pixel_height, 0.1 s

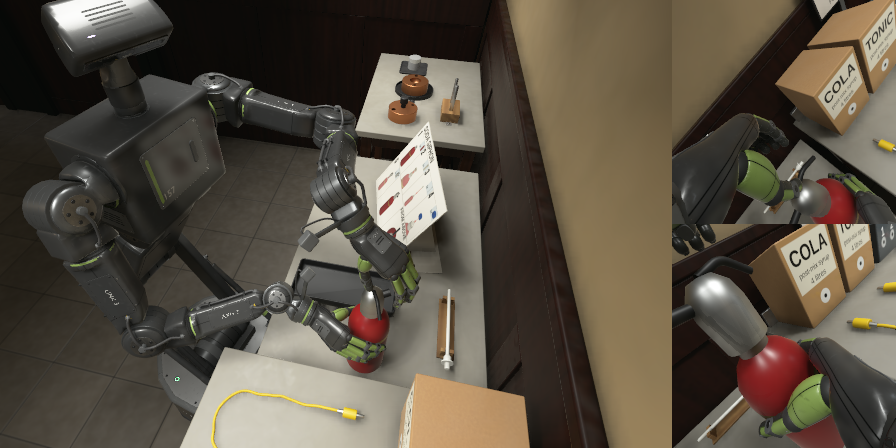R 86 824 455, 86 42 31, 34 -1 -94, 90, tips 15 -2 125, 21 105 123, 4 100 126, -13 101 122, -28 105 101. L 94 630 422, 9 99 -6, -81 11 57, 50, tips 16 -19 125, 21 -81 126, 4 -86 125, -13 -87 121, -27 -89 109. Base. Camera 966, 1 72 69, 100 -1 0

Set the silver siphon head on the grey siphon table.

R369326142501500501485t500532501i501493502m499480499r501489502l500500500 L374281332507500509510t499509499i500496499m500502500r500502500l500502500 B500500500
